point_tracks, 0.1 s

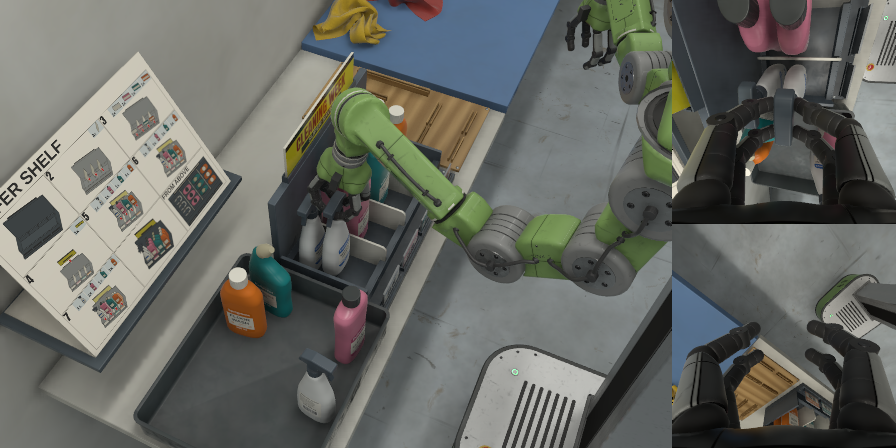R 569 -388 1687, 0 61 79, 33 75 -58, 50, tips 19 -33 146, 18 33 147, -18 33 147, -18 -33 146. L -2 -38 1389, -16 53 83, 88 46 -12, 15, tips 18 15 146, 18 -15 145, -18 -14 146, -18 16 146. Base. Camera 1311, 0 -61 -79
0: (600.3, 7.7, 1.591)
1: (577.5, 42.7, 1.707)
2: (593.7, 61.6, 1.666)
3: (0.019, -0.033, 0.146)
4: (0.018, 0.033, 0.147)
5: (-0.018, 0.033, 0.147)
6: (-0.018, -0.033, 0.146)
10: (344.9, 164.7, 1.289)
11: (342.0, 206.9, 1.387)
12: (325.7, 198.5, 1.391)
13: (0.018, 0.015, 0.146)
14: (0.018, -0.015, 0.145)
15: (-0.018, -0.014, 0.146)
16: (-0.018, 0.016, 0.146)
base: (0.000, 0.000, 0.000)

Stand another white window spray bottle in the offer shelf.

0: (600.5, 7.7, 1.591)
1: (577.6, 42.8, 1.706)
2: (593.9, 61.7, 1.666)
5: (-0.018, 0.033, 0.146)
10: (345.0, 170.7, 1.301)
11: (338.5, 210.2, 1.400)
12: (329.1, 205.2, 1.402)
13: (0.018, -0.016, 0.127)
14: (0.018, 0.026, 0.119)
15: (-0.018, 0.028, 0.118)
16: (-0.018, -0.026, 0.118)
